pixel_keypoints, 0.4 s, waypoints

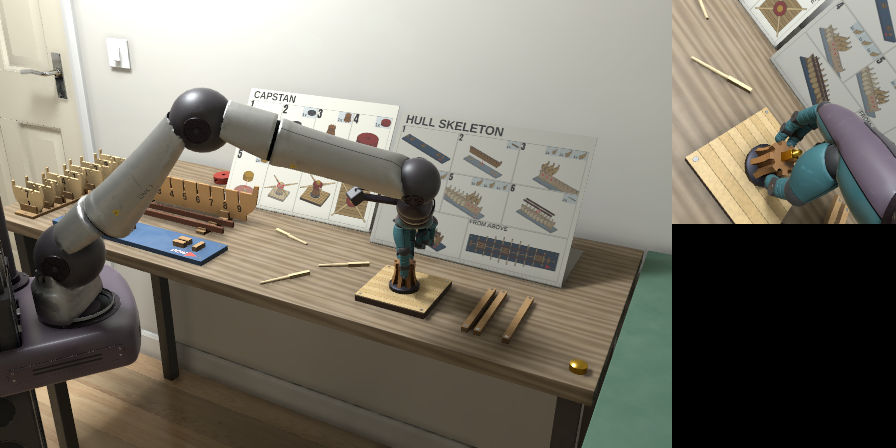R 130 76 1275, 1 92 40, 12 -40 91, 40, tips 15 18 124, 24 73 126, 6 73 125, -10 43 56, -22 42 50. Base. Camera 1439, -1 -92 -40

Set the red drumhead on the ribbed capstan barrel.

R569464497566567491567538504t500490500i500512500m500512500r500498507l500498507 B500500500
